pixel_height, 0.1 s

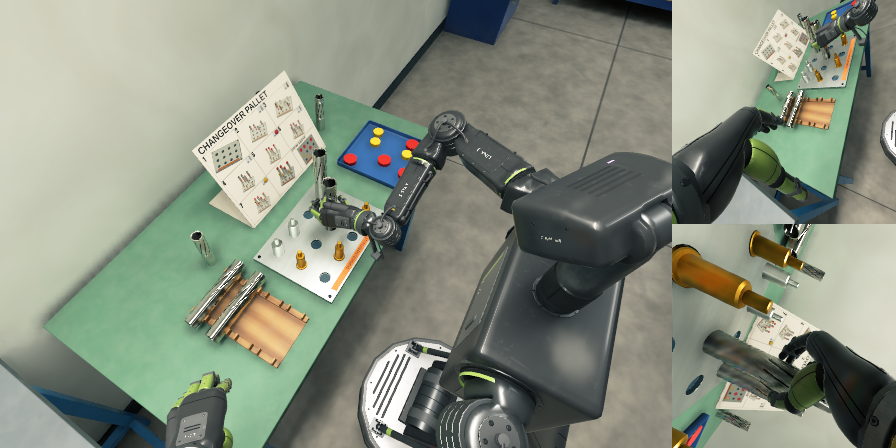R -23 840 637, -21 32 92, -97 4 -23, 51, tips 15 14 124, 23 80 125, 6 79 125, -10 42 57, -22 41 52. L -170 640 60, 0 100 1, 25 1 -97, 96, tips 15 12 123, 21 -106 124, 4 -106 125, -13 -107 122, -28 -104 102. Base. Camera 977, 0 83 56, 100 0 0

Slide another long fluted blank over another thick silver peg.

R328199146500500500502t500499500i500501500m500501500r500497504l501498504 L226422337500500500500 B500500500
